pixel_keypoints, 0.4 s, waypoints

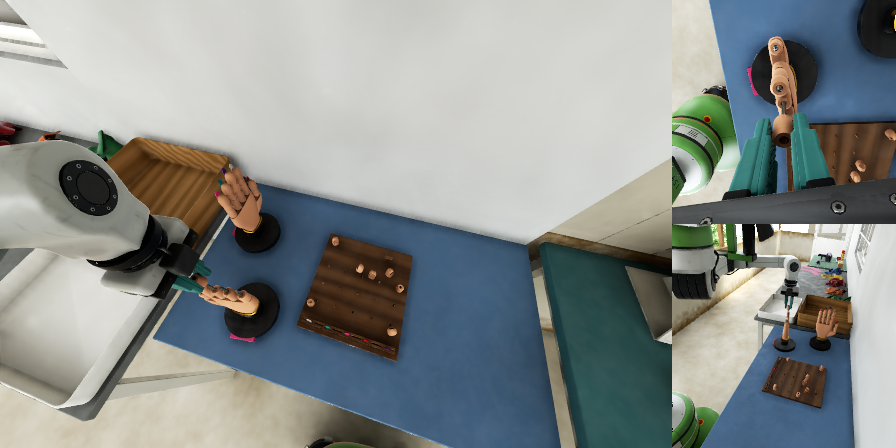R -233 91 372, 1 51 86, 16 -85 51, 18. Base. Head 10 59. Camera 1438, 0 -52 -86

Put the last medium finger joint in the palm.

R325551600367601581373576567 B500500500 E500500
